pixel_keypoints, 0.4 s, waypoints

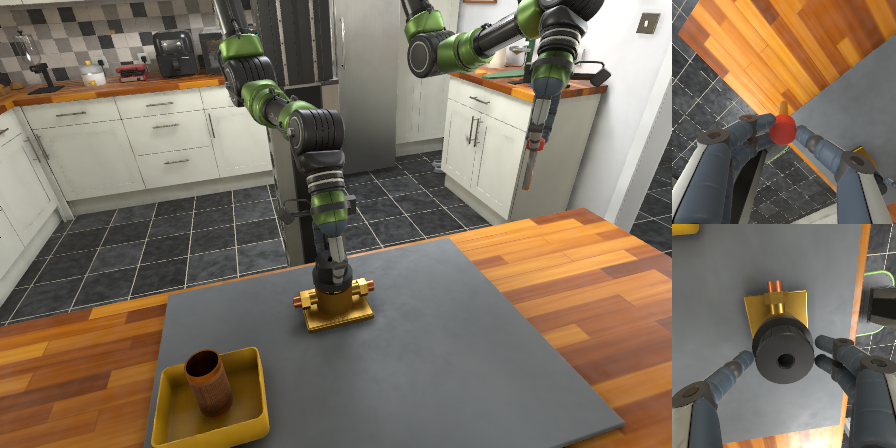R -8 69 696, 3 80 59, -25 -57 78, 67, tips 0 -43 146, 12 41 147, -12 41 147. L 376 -160 708, 8 82 56, -52 51 -68, 19, tips 0 19 145, 12 -17 146, -12 -17 146. Base. Camera 551, -5 -85 -53

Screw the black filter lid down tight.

R492474501499571514491537488t500512500i500488500m500488500 L713272500697375507698368493t500478491i500520491m500518493 B500500500
